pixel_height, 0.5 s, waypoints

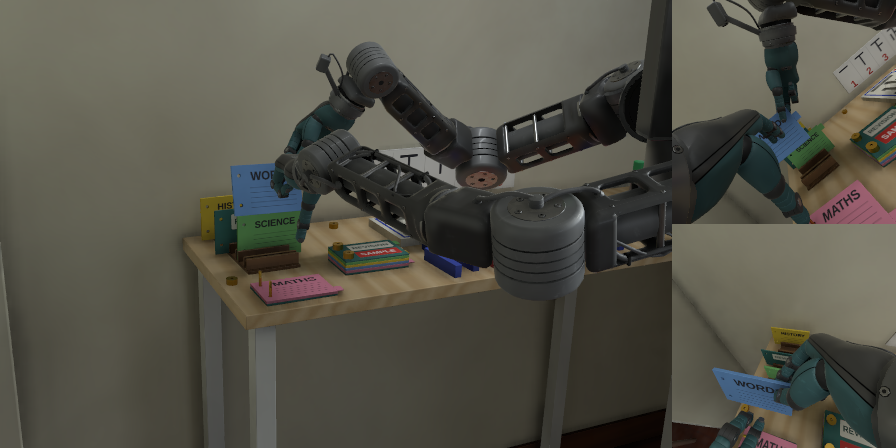R -72 357 1425, -42 80 -43, -40 26 88, 0, tips 15 38 125, 24 53 126, 6 54 125, -10 43 56. L -64 395 1319, -25 87 42, 27 48 -84, 96, tips 15 11 123, 24 -105 125, 6 -106 126, -10 -40 66. Base. Camera 541, 0 30 95, 100 -2 0

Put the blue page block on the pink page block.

R294171188458501492499t501514495i499493497m500495498r500500500 L287177198530508517500t500500500i500500500m500500500r500500500 B500500500
